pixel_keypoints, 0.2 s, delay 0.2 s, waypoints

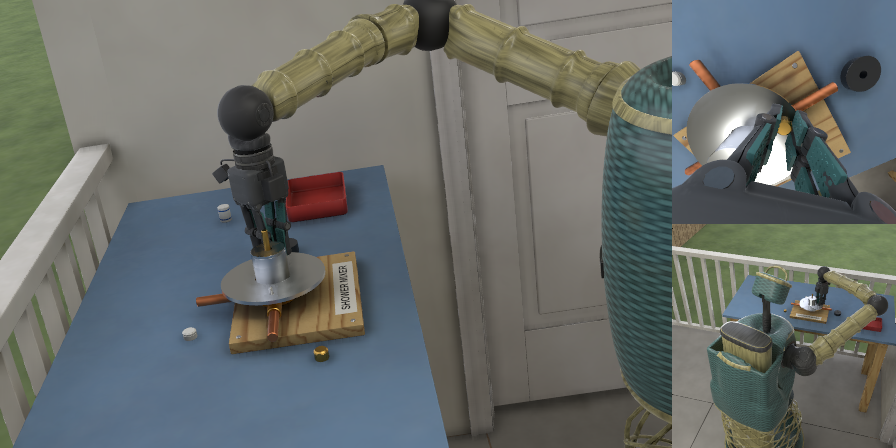R -108 36 1526, 15 91 40, 72 -37 59, 17. Base. Camera 702, -15 -91 -39

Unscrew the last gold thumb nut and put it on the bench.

R422432501434535502435528500 B500500499
